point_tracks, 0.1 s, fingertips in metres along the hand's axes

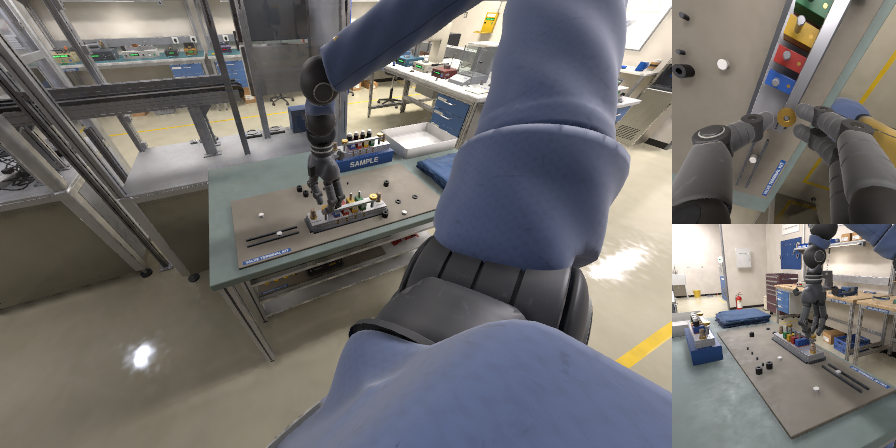R -37 -69 755, 1 72 69, 68 51 -53, 27, tips 0 -25 177, 15 24 178, -15 24 178. Base. Head -48 44. Camera 586, 0 -72 -70
0: (322.1, 169.8, 0.671)
1: (319.3, 198.7, 0.767)
2: (328.5, 205.2, 0.742)
3 thumb: (0.000, -0.025, 0.177)
4 index: (0.015, 0.024, 0.178)
5 middle: (-0.015, 0.024, 0.178)
base: (0.000, 0.000, 0.000)
head: (-0.839, 0.766)

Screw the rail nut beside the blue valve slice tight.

0: (322.0, 170.3, 0.671)
1: (317.1, 200.7, 0.760)
2: (329.9, 204.1, 0.747)
3 thumb: (0.000, -0.025, 0.176)
head: (-0.838, 0.766)
